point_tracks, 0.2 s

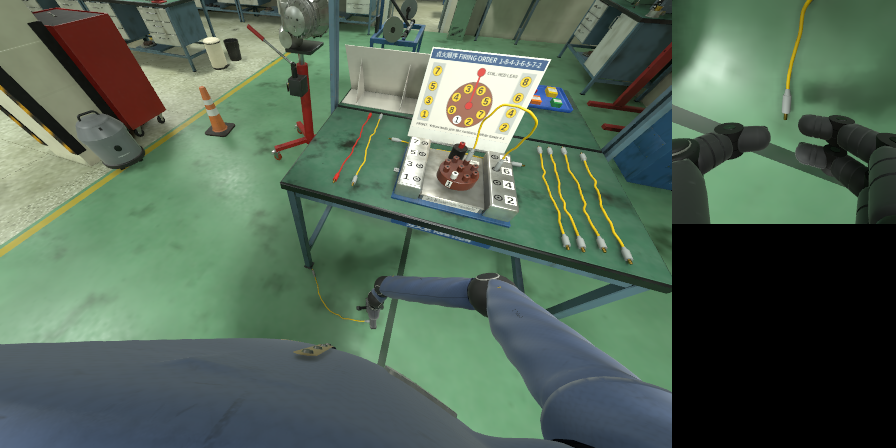R 192 502 1228, 3 62 79, 0 -79 62, 24, tips 0 -24 159, 15 22 160, -15 22 160. Base. Head 20 53. Camera 1426, 0 -60 -80
0: (372.1, 307.6, 1.134)
1: (370.4, 318.8, 1.215)
2: (369.6, 310.4, 1.242)
3: (0.000, -0.024, 0.159)
4: (0.015, 0.022, 0.160)
5: (-0.015, 0.022, 0.160)
base: (0.000, 0.000, 0.000)
head: (0.355, 0.925)

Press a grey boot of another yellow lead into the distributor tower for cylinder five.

0: (371.6, 308.7, 1.150)
1: (370.0, 319.7, 1.231)
2: (369.2, 311.4, 1.258)
3: (0.000, -0.025, 0.159)
4: (0.015, 0.023, 0.160)
5: (-0.015, 0.023, 0.160)
